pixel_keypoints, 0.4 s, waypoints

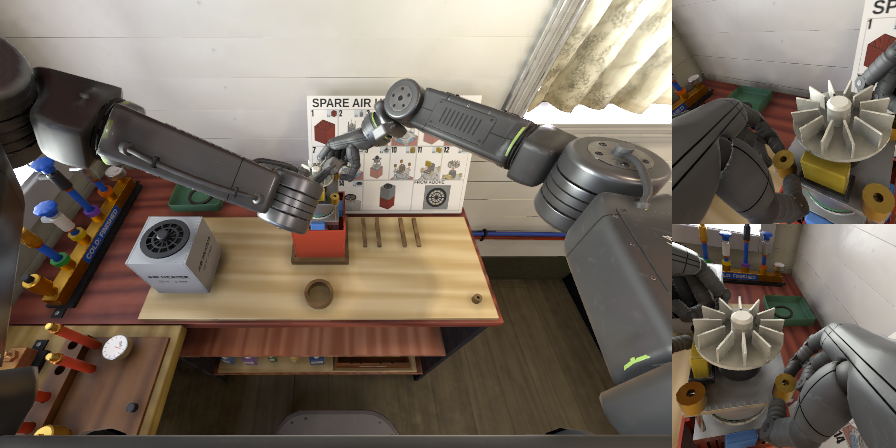R -3 -97 609, -25 85 46, -84 -43 33, 12, tips 14 22 90, 14 57 91, 5 36 62, -8 34 55, -18 32 50. L -69 -46 569, 31 25 92, 76 52 -40, 12, tips 14 -22 91, 15 -57 91, 5 -36 62, -8 -34 55, -18 -33 50. Base. Head 0 53. Camera 1431, 0 -60 -80

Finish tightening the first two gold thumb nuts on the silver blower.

R512343501502432503492427499t501505500i501495500m500500500r500500500l500500499 L433428500469468503459459498t500495499i500505500m500500499r500500500l500500500 B500500500
